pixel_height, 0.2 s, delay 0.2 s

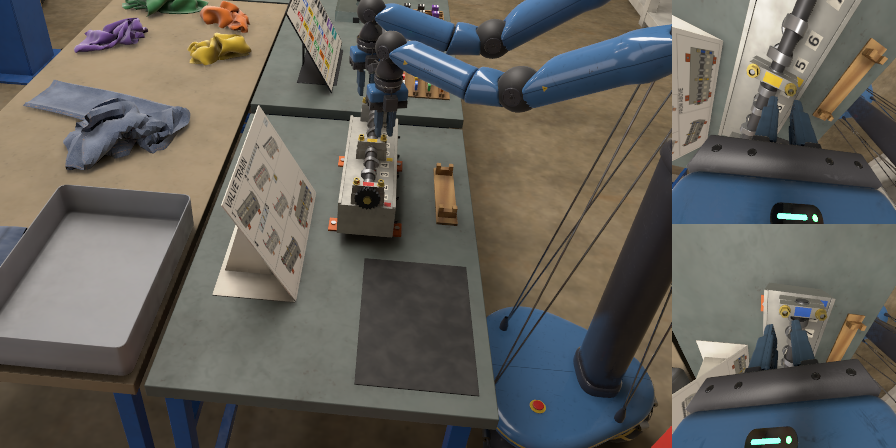R 115 833 1631, 0 100 0, 98 0 22, 23. L 152 841 1424, 0 100 0, 98 0 18, 20. Base. Camera 1057, 2 63 78, 100 -4 0

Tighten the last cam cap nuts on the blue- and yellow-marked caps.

R365092205500454500501 L383130204500447500500 B500500500
